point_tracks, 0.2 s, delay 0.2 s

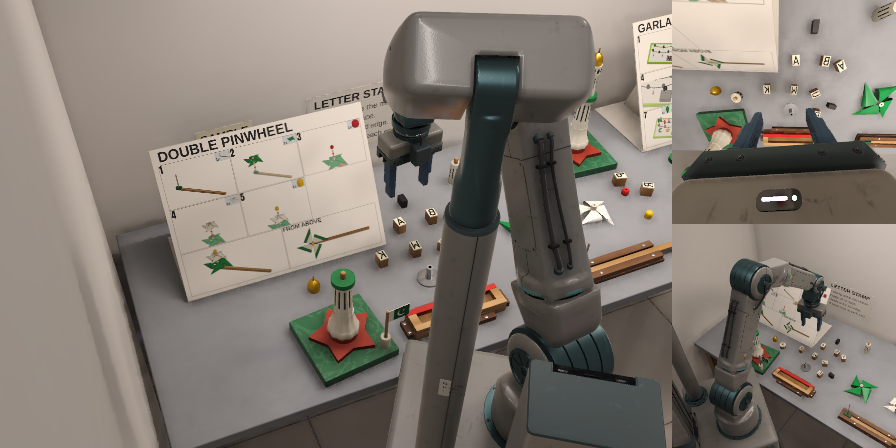R 133 -75 1398, 1 72 69, 88 -33 33, 62. Camera 1116, -1 -72 -70
0: (409.7, 131.0, 1.315)
1: (387.3, 189.6, 1.384)
2: (424.4, 176.0, 1.411)

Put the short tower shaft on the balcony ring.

0: (429.7, 118.4, 1.394)
1: (407.0, 174.0, 1.464)
2: (442.3, 161.9, 1.490)
